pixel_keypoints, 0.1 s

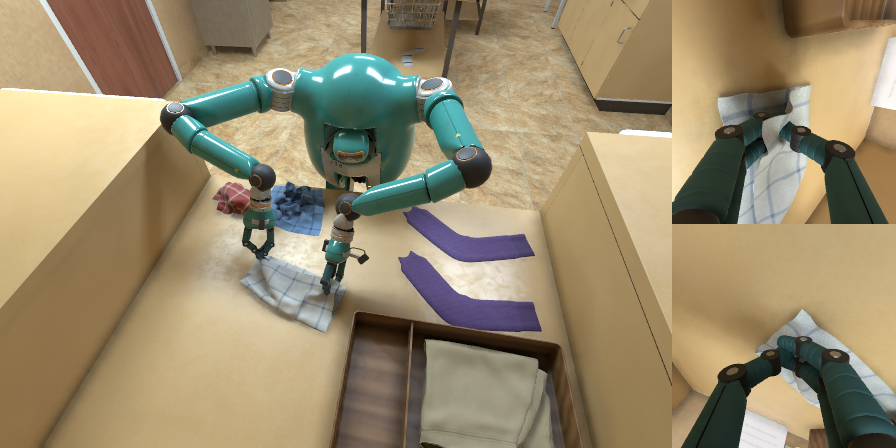R -229 85 1026, -14 89 44, 94 -1 33, 0, tips 0 1 142, 12 1 144, -12 1 144. L -23 179 939, -24 95 21, -36 12 -93, 0, tips 0 2 142, 12 -4 144, -12 -5 145. Base. Camera 878, -5 -64 -77

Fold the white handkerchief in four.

R426487508420542505426540508t500514491i500487494m500488494 L501536503490598507493595506t500486492i500512494m500513493 B500500500
